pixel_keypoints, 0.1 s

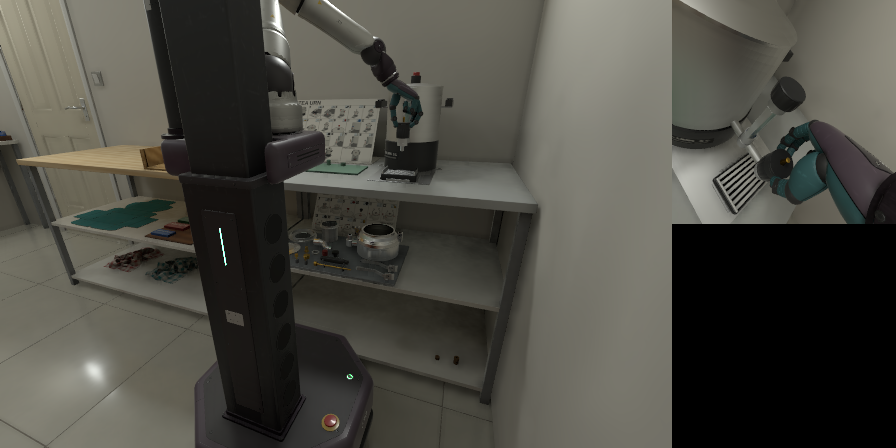R 223 -332 1032, 0 93 37, 100 -2 5, 34, tips 14 22 124, 24 72 125, 6 71 125, -10 41 61, -21 40 55. Base. Camera 1044, -2 -93 -37

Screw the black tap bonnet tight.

R569289501561348512572348491t502506499i499496499m500500500r500500497l500500499 B500500500
